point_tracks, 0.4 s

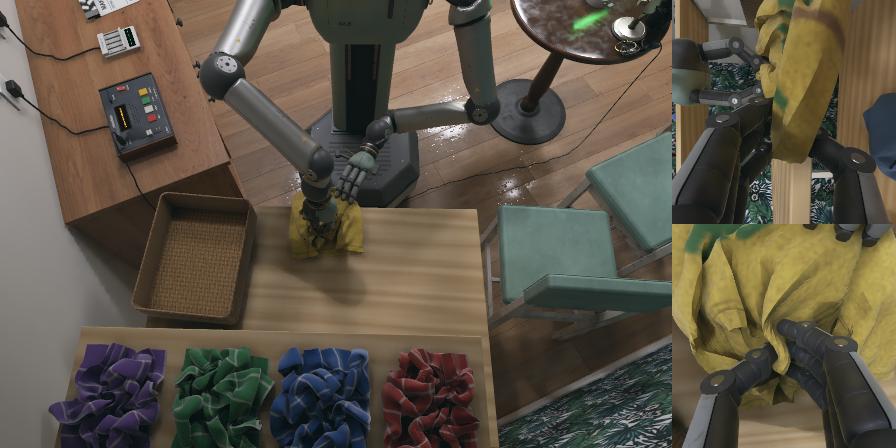R -41 -3 1334, 2 38 92, 99 14 -9, 3, tips 0 -12 146, 23 3 147, 0 8 148, -23 4 147. L 28 -82 1388, -44 86 -24, 7 30 95, 8, tips 0 16 145, 23 -5 146, 0 -10 149, -23 -1 147. Base. Camera 2008, -3 -38 -93
0: (318.5, 204.4, 1.223)
1: (316.9, 221.5, 1.334)
2: (324.7, 222.6, 1.333)
3: (0.000, -0.012, 0.146)
4: (0.023, 0.003, 0.147)
5: (0.000, 0.008, 0.148)
6: (-0.023, 0.004, 0.147)
10: (361.8, 162.1, 1.417)
11: (344.7, 197.2, 1.401)
12: (344.2, 193.9, 1.375)
13: (0.000, 0.016, 0.145)
14: (0.023, -0.005, 0.146)
15: (0.000, -0.010, 0.149)
16: (-0.023, -0.001, 0.147)
base: (0.000, 0.000, 0.000)

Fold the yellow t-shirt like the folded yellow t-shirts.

0: (320.5, 203.9, 1.206)
1: (319.2, 221.3, 1.318)
2: (326.2, 222.3, 1.316)
3: (0.000, 0.003, 0.140)
4: (0.023, -0.004, 0.144)
5: (0.000, -0.002, 0.144)
6: (-0.023, -0.001, 0.144)
10: (361.8, 162.1, 1.417)
11: (344.7, 196.8, 1.398)
12: (344.3, 194.4, 1.379)
13: (0.000, 0.002, 0.139)
14: (0.023, 0.002, 0.143)
15: (0.000, 0.003, 0.143)
16: (-0.023, 0.006, 0.143)
